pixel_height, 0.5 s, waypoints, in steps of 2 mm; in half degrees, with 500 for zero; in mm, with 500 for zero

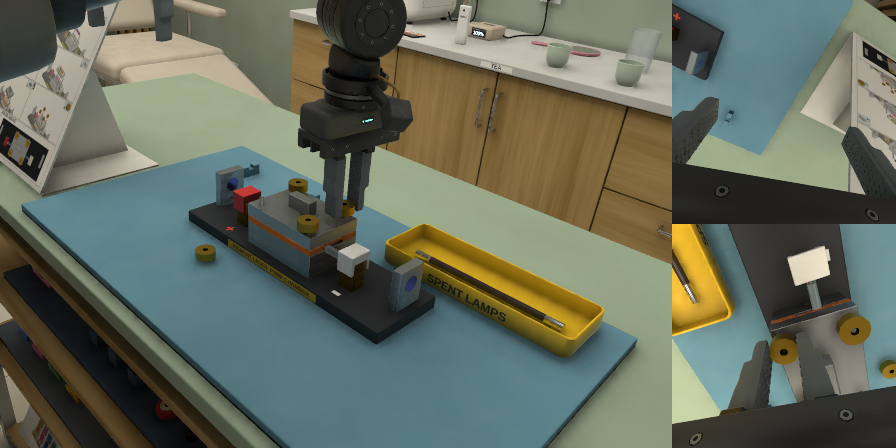R 32 308 624, 0 100 0, -76 0 -65, 23. L -259 160 808, 0 100 0, -87 0 49, 110. Camera 1258, 3 48 88, 100 -7 0

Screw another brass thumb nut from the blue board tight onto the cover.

R344201475500643500490 L128023549500500500500
